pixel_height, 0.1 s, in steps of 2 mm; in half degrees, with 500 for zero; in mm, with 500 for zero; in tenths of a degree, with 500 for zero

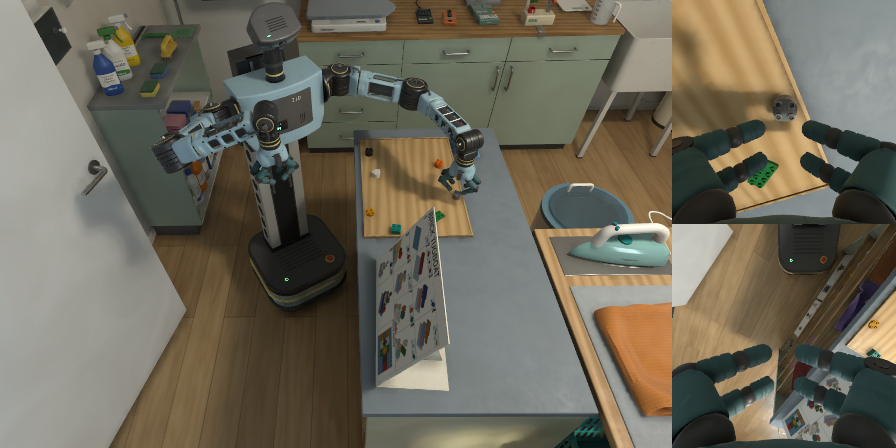R -201 891 972, 0 100 0, 86 0 50, 19, tips 19 -18 109, 19 17 109, -19 17 109, -19 -17 109. L 401 1119 1146, 0 100 1, 90 0 -43, 31, tips 19 23 109, 19 -24 109, -19 -24 109, -19 24 109. Base. Camera 2037, -2 75 67, 100 3 0

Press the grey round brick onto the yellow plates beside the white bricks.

R276179573500500500501t500500500i500500500m500500500r500500500 L456190458500500500501t500500501i500500500m500501500r500499500 B500500500
